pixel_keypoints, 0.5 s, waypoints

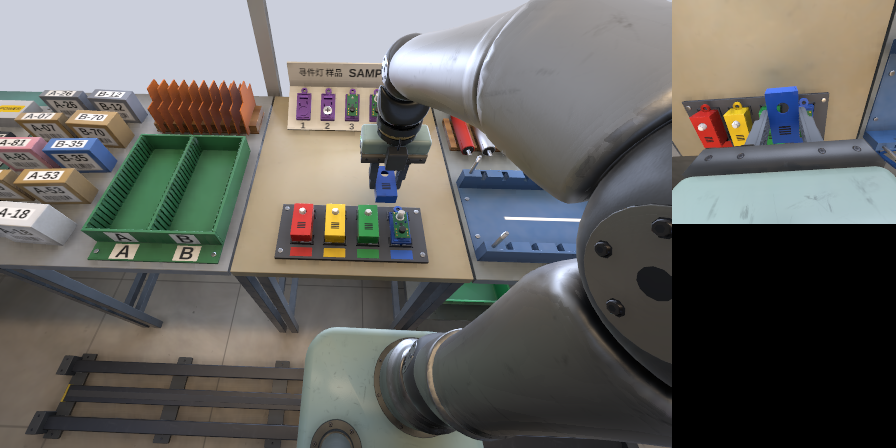R 98 -84 551, -1 54 84, 100 1 0, 39. Camera 513, 0 -54 -84

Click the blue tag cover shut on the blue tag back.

R584411466556477472580478471
